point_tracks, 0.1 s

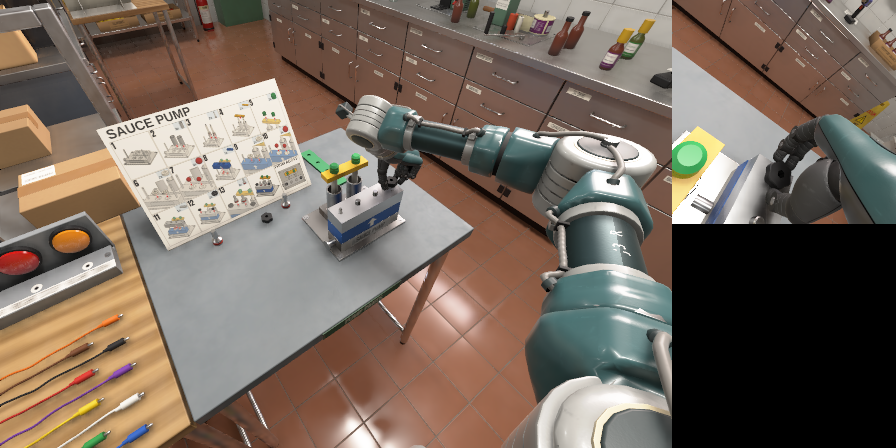R 133 -102 734, -1 66 75, 81 -44 40, 28, tips 14 25 124, 24 69 125, 6 68 124, -9 40 59, -21 40 54. Base. Head -23 49. Camera 1470, 0 -66 -75
0: (399.4, 136.3, 0.644)
1: (383.4, 184.1, 0.724)
2: (398.2, 176.4, 0.743)
3: (0.014, 0.025, 0.124)
4: (0.024, 0.069, 0.125)
5: (0.006, 0.068, 0.124)
6: (-0.009, 0.040, 0.059)
7: (-0.021, 0.040, 0.054)
base: (0.000, 0.000, 0.000)
head: (-0.401, 0.850)

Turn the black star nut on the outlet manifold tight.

0: (399.8, 135.3, 0.642)
1: (387.5, 185.7, 0.717)
2: (394.1, 173.4, 0.747)
4: (0.024, 0.070, 0.125)
5: (0.005, 0.069, 0.124)
7: (-0.021, 0.040, 0.053)
head: (-0.401, 0.849)
